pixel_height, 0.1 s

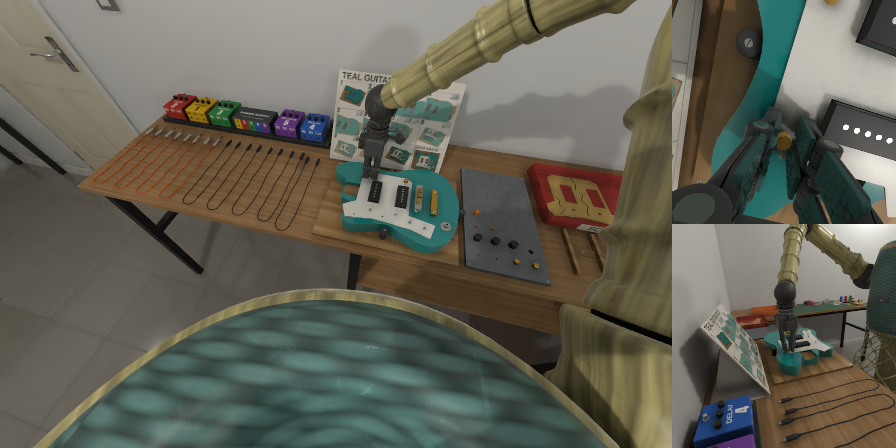R 117 557 604, 0 100 0, -24 0 -97, 17. Base. Head 7 55. Camera 636, 0 82 57, 100 0 0

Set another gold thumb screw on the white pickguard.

R370170081500500500506 B500500500 E500500
